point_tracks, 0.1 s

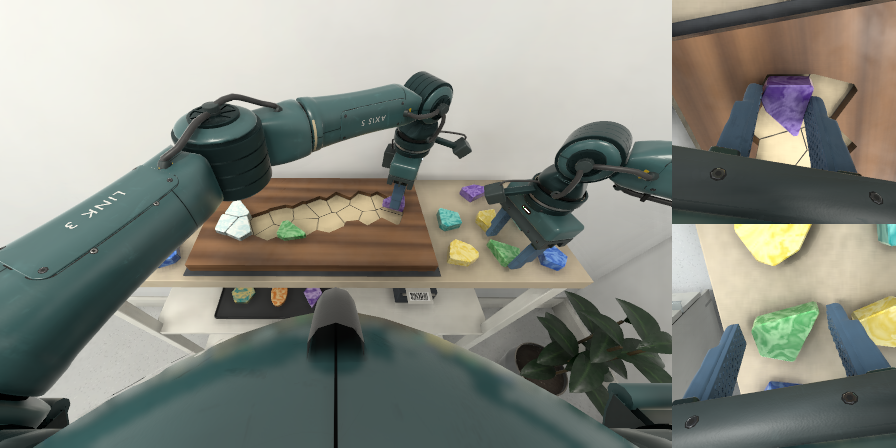R 323 43 472, -1 64 77, -16 -76 63, 66. L 135 -59 539, -1 64 77, -39 71 -59, 35. Base. Head 0 50. Camera 423, 0 -64 -77
0: (544.9, 200.8, 0.380)
1: (517.6, 264.7, 0.444)
2: (491.1, 228.1, 0.499)
10: (410.2, 148.0, 0.446)
11: (393.7, 204.2, 0.522)
12: (399.8, 188.0, 0.555)
base: (0.000, 0.000, 0.000)
head: (-0.001, 0.872)

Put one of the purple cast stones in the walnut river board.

0: (542.0, 204.0, 0.385)
1: (515.5, 266.7, 0.450)
2: (489.5, 230.2, 0.504)
10: (409.8, 151.3, 0.451)
11: (394.1, 205.1, 0.530)
12: (399.2, 191.5, 0.558)
